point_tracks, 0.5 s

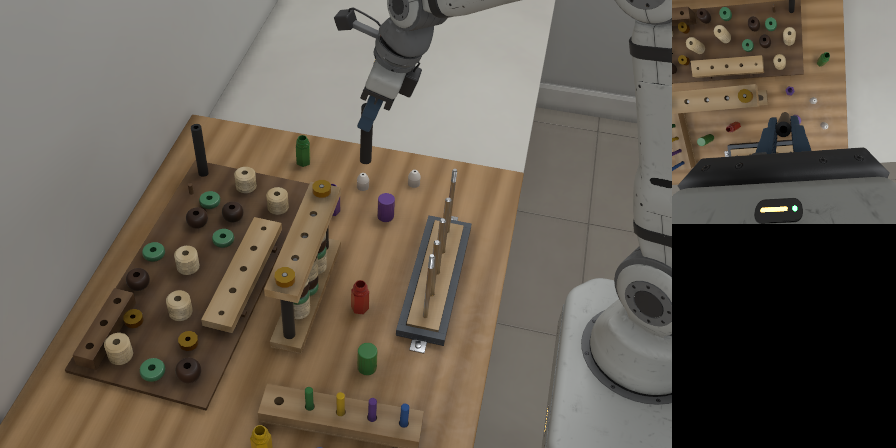R 50 -165 1318, -28 61 74, 27 -69 67, 18. Base. Camera 1082, -1 -69 -72
0: (393.0, 57.8, 1.228)
1: (364.1, 123.7, 1.305)
2: (370.1, 108.7, 1.330)
base: (0.000, 0.000, 0.000)

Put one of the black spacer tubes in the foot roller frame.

0: (471.9, 58.6, 1.197)
1: (439.1, 122.6, 1.279)
2: (441.6, 114.4, 1.293)
